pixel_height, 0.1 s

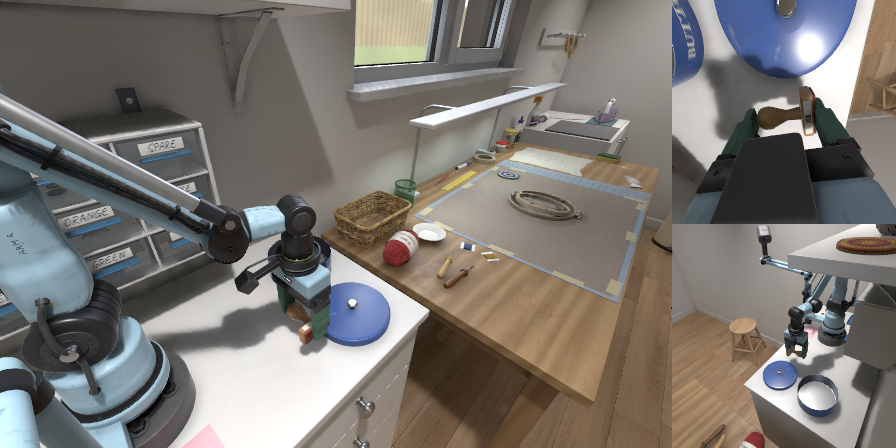R -59 422 360, -1 100 0, 73 0 -69, 77. Camera 489, 0 53 85, 100 0 0

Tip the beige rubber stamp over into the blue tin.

R300287092500500500490
